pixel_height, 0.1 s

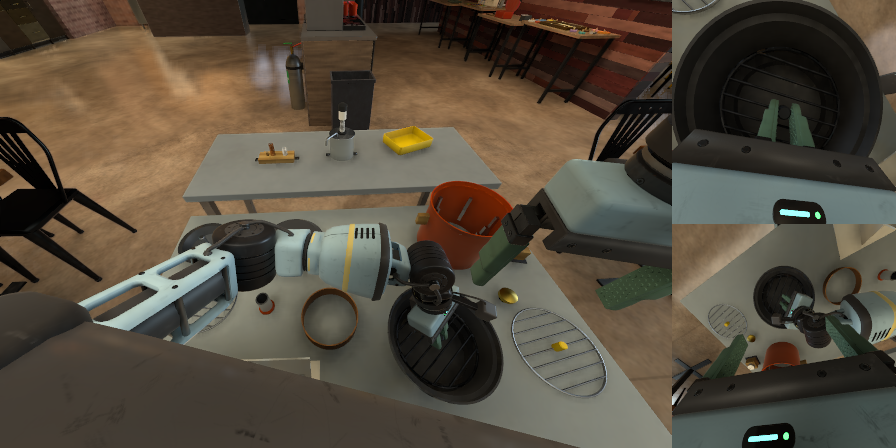R 209 206 102, 0 100 0, -98 0 21, 110. L 222 526 132, 31 90 -31, -71 0 -70, 17. Base. Head 12 49. Camera 627, 0 75 66, 100 0 0

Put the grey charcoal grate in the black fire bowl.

R546282421 L436338089500500500483 B500500500
